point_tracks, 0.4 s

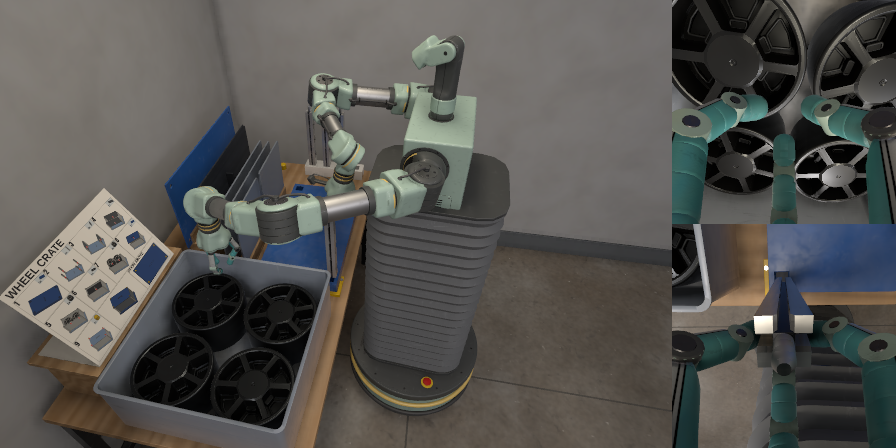R -3 -28 1352, -15 70 70, 67 -45 60, 14, tips 0 -22 145, 19 12 145, -1 0 143. L -339 117 1276, 2 73 68, 90 -31 30, 29, tips 0 23 146, 20 -11 147, -20 -11 147. Base. Camera 1892, -3 -73 -68
0: (340.2, 185.0, 1.269)
1: (330.4, 216.5, 1.342)
2: (337.6, 211.7, 1.363)
3: (0.000, -0.022, 0.145)
4: (0.019, 0.012, 0.145)
5: (-0.001, 0.000, 0.143)
10: (211.7, 233.6, 1.194)
11: (228.7, 259.8, 1.284)
12: (212.4, 265.5, 1.269)
13: (0.000, 0.023, 0.146)
14: (0.020, -0.011, 0.147)
15: (-0.020, -0.011, 0.147)
base: (0.000, 0.000, 0.000)

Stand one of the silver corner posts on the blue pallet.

0: (337.7, 187.8, 1.274)
1: (327.8, 219.1, 1.347)
2: (335.3, 214.2, 1.368)
3: (0.000, 0.009, 0.125)
4: (-0.007, -0.019, 0.118)
5: (0.014, -0.010, 0.132)
10: (211.7, 233.5, 1.195)
11: (228.8, 259.7, 1.284)
12: (212.2, 265.4, 1.269)
14: (0.020, -0.012, 0.146)
15: (-0.020, -0.012, 0.146)
